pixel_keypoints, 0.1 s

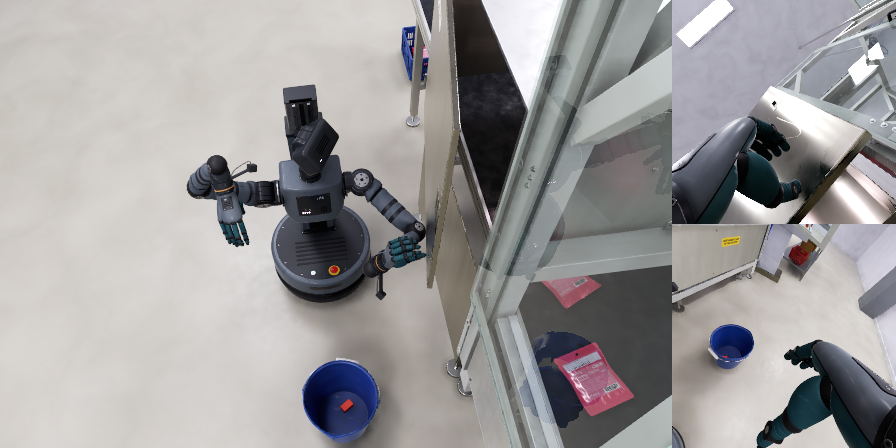R -294 8 1821, 18 52 83, 15 82 -55, 96, tips 15 -12 123, 21 106 124, 4 106 125, -13 107 122, -28 104 102. L 260 92 1789, 91 -23 -33, 39 28 88, 42, tips 15 -18 125, 21 -75 126, 4 -76 125, -13 -76 122, -28 -78 110. Camera 2360, -5 -56 -83

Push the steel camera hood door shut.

R395472500 L558553496595543498592537502t500500500m500500500l500500500
